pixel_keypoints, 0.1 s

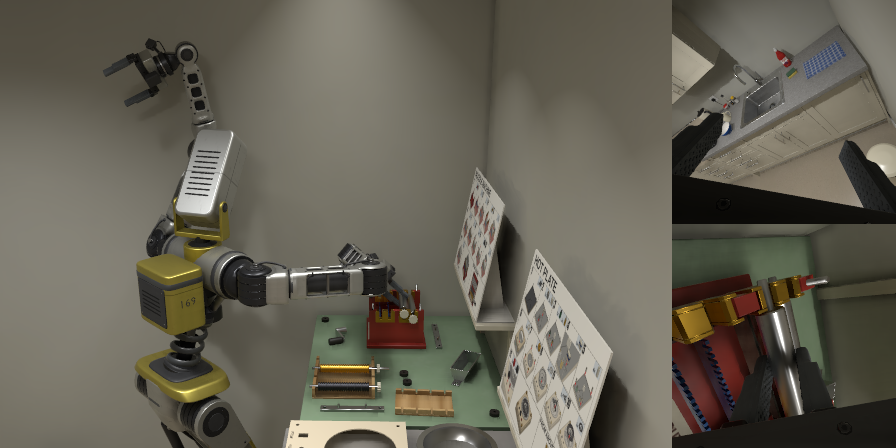R 199 228 2113, 75 64 16, 66 -71 -24, 23. L -599 -377 1905, -88 47 -6, 22 53 82, 110. Base. Camera 1806, -1 -96 -29

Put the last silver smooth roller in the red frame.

R535575501562615499565608502 L322266500 B500500500
